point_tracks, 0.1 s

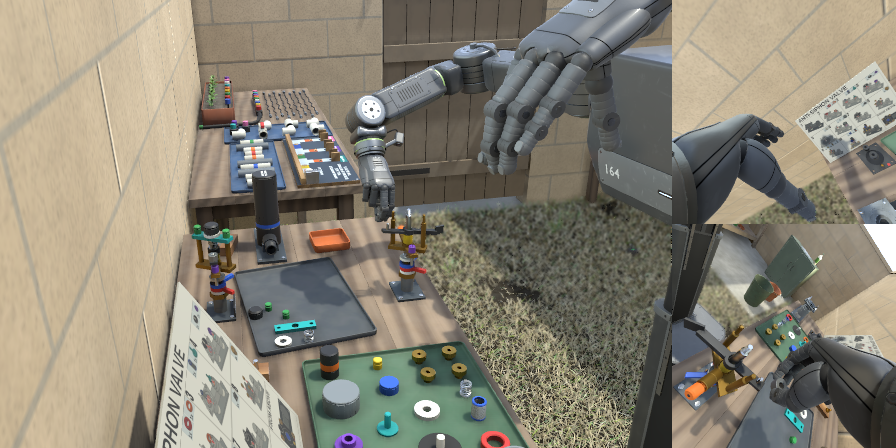R 88 -20 1234, -7 92 38, 30 38 -88, 10, tips 13 29 104, 20 50 105, 5 53 105, -8 35 47, -18 35 42. L 157 -57 445, 3 91 40, 96 -14 25, 81, tips 13 10 103, 18 -89 104, 3 -90 105, -11 -90 102, -24 -88 86. Base. Camera 1522, -3 -91 -40
0: (384.7, 155.5, 1.188)
1: (376.1, 210.3, 1.247)
2: (381.4, 215.7, 1.221)
3: (0.013, 0.029, 0.104)
4: (0.020, 0.050, 0.105)
5: (0.005, 0.053, 0.105)
6: (-0.008, 0.035, 0.047)
7: (-0.018, 0.035, 0.042)
10: (572.7, -34.5, 0.396)
11: (610.2, 137.1, 0.457)
12: (489.9, 152.6, 0.432)
13: (0.013, 0.010, 0.103)
14: (0.018, -0.089, 0.104)
15: (0.003, -0.090, 0.105)
16: (-0.011, -0.090, 0.102)
17: (-0.024, -0.088, 0.086)
base: (0.000, 0.000, 0.000)

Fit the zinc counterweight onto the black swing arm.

0: (388.5, 156.7, 1.190)
1: (380.0, 212.3, 1.244)
2: (383.6, 215.9, 1.226)
3: (0.014, 0.040, 0.101)
4: (0.019, 0.045, 0.103)
5: (0.005, 0.048, 0.103)
6: (-0.008, 0.034, 0.048)
10: (572.8, -34.5, 0.396)
11: (610.2, 137.1, 0.457)
12: (490.0, 152.6, 0.432)
